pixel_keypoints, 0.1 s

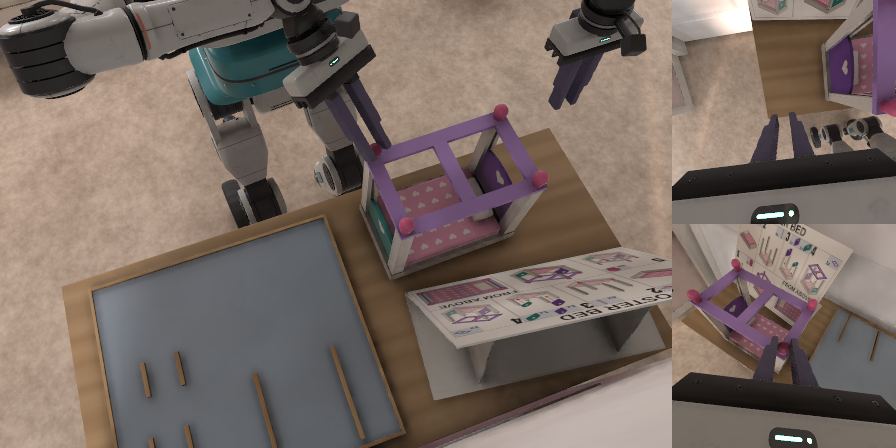R 61 -119 835, 50 73 47, -70 66 -27, 22. L 400 -222 947, 5 48 87, -94 32 -12, 20. Base. Camera 963, -1 -40 -92

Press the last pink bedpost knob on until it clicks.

R500290507542381503534394510 L749232500 B500500500
